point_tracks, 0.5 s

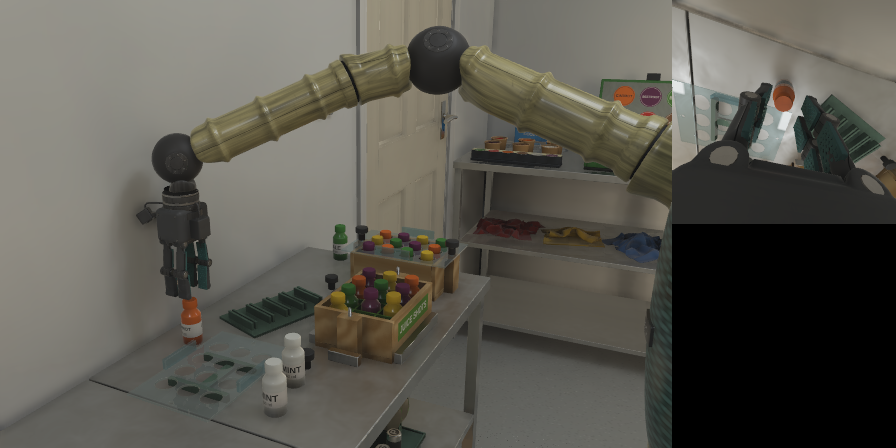R -270 108 1199, 1 96 29, 47 -26 84, 41. Base. Camera 1399, -1 -95 -30
0: (181.8, 219.0, 1.164)
1: (175.7, 287.8, 1.173)
2: (197.8, 276.4, 1.225)
base: (0.000, 0.000, 0.000)

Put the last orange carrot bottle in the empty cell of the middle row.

0: (183.1, 234.2, 1.172)
1: (177.1, 302.3, 1.181)
2: (199.0, 290.3, 1.233)
